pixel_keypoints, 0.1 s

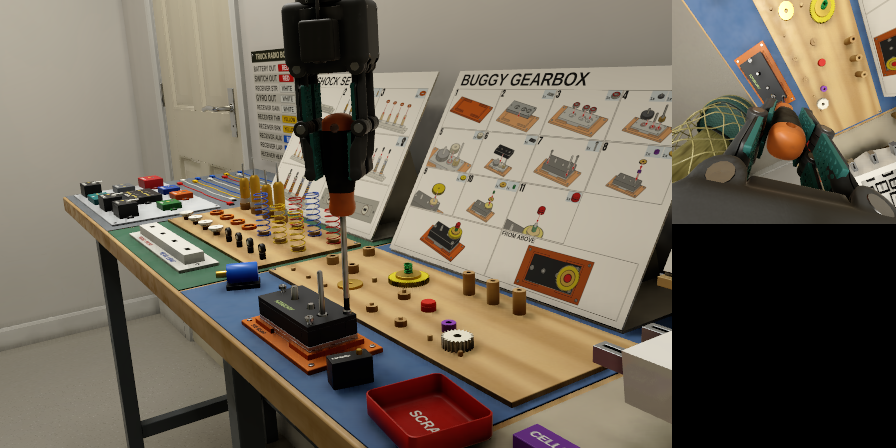R 3 -65 668, 6 97 24, 96 1 -29, 30. Camera 291, -6 -97 -24

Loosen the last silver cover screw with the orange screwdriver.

R494207498482397493523396503
